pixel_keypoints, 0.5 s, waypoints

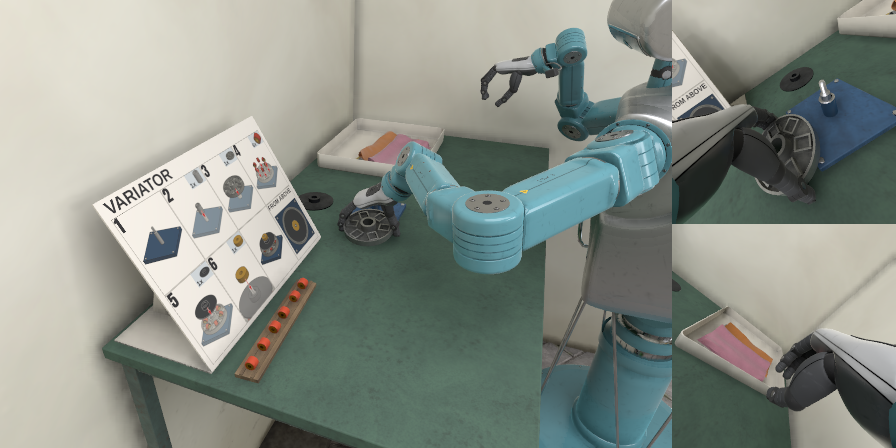R 430 -345 1307, -29 71 64, -79 -55 27, 24, tips 15 27 124, 21 66 125, 4 66 125. L 85 10 1070, 11 76 64, 93 14 -33, 96, tips 17 4 125, 22 -122 116, 4 -120 124. Base. Camera 565, 0 -86 -50

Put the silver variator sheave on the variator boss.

R677250500t500500500m500499500 L533441498562510498515500497t500490502i499507504m498514504
